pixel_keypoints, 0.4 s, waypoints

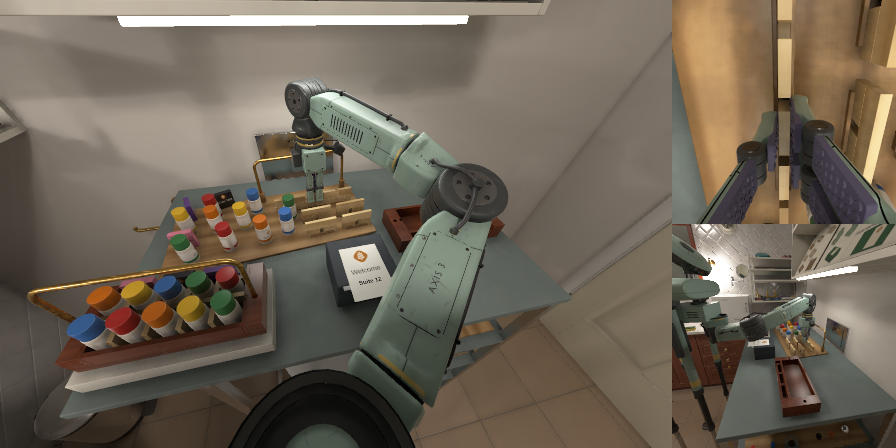R -62 -83 634, 0 73 68, 30 65 -70, 7. Base. Head -8 43. Camera 420, 0 -73 -68

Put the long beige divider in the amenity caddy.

R475387481477445479479451488 B500500500
